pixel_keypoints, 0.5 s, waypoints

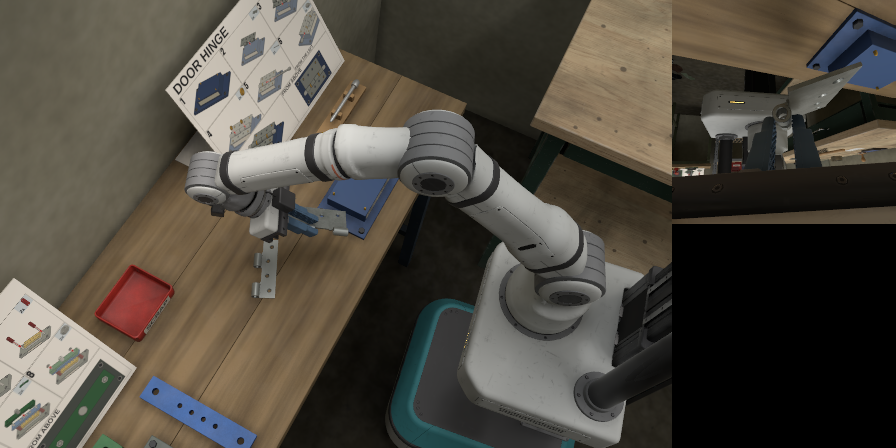R -47 2 1187, 69 34 64, 2 -89 45, 15. Camera 2069, 2 -45 -89

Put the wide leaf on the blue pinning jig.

R475470539511465562504455553
